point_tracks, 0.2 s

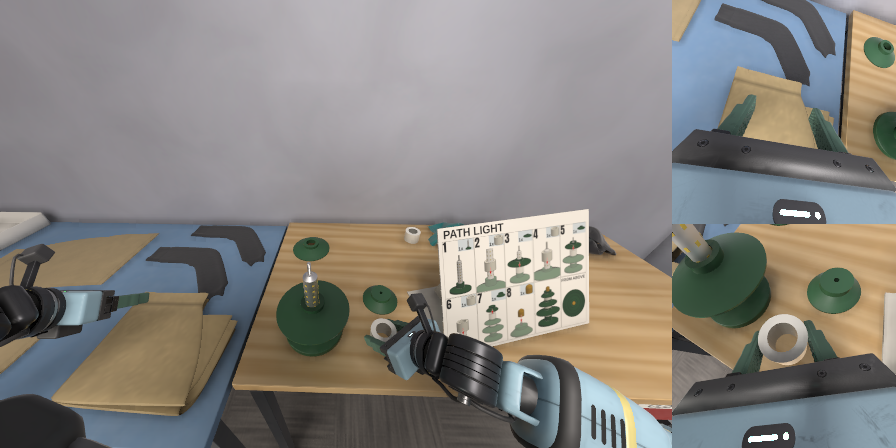R 101 244 504, -44 18 88, 81 -33 48, 55. L -440 152 459, 1 19 98, 100 0 0, 75. Base. Head 14 34. Camera 1352, 0 -82 -57
0: (421.4, 347.7, 0.399)
1: (367.4, 341.2, 0.486)
2: (391.3, 322.3, 0.522)
10: (45.6, 308.0, 0.341)
11: (143.4, 297.2, 0.458)
12: (97.2, 297.3, 0.459)
base: (0.000, 0.000, 0.000)
head: (0.251, 0.601)

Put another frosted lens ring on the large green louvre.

0: (420.9, 337.2, 0.384)
1: (365.9, 332.0, 0.472)
2: (389.4, 314.1, 0.506)
10: (45.6, 308.2, 0.341)
11: (143.4, 297.2, 0.458)
12: (97.3, 297.3, 0.459)
